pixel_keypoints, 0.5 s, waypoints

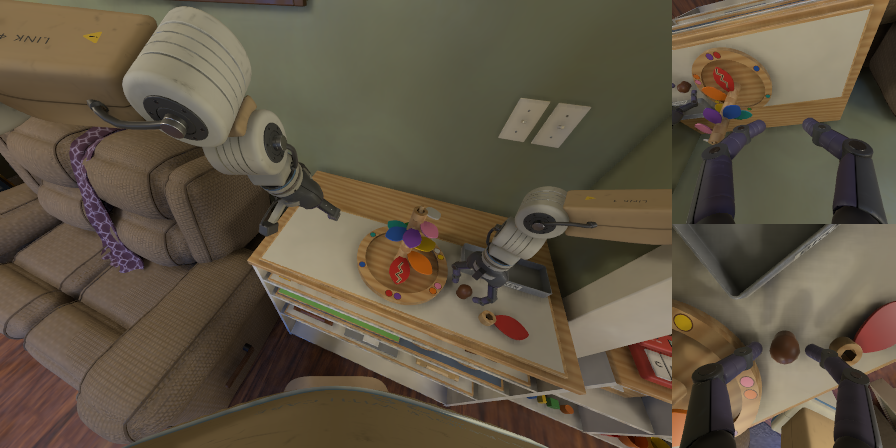R 364 181 625, 0 65 76, 52 65 -56, 50, tips 0 -34 146, 0 33 147. L -37 -30 465, 25 24 94, -87 -37 33, 43, tips 0 30 146, 0 -29 147. Base. Head 0 49. Camera 634, 0 -66 -75

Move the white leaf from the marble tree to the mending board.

R655555466623577468642603474t500503499i500496499 L457444500t500500500i500500500 B500500500 E500500
